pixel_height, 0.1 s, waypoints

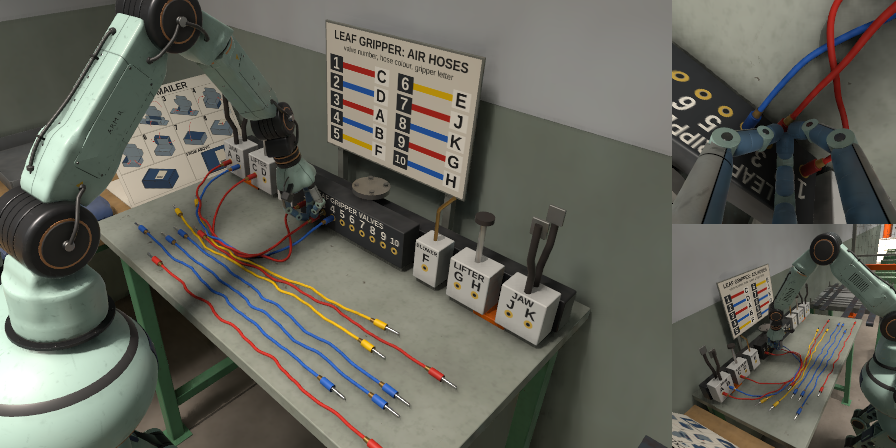R -62 691 1112, 29 95 7, -76 19 62, 0, tips 0 -9 143, 11 7 145, -1 2 139. Base. Camera 752, 0 54 84, 100 0 0

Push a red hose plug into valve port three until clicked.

R310212061500500500500t500508496i484490488m505496496 B500500500
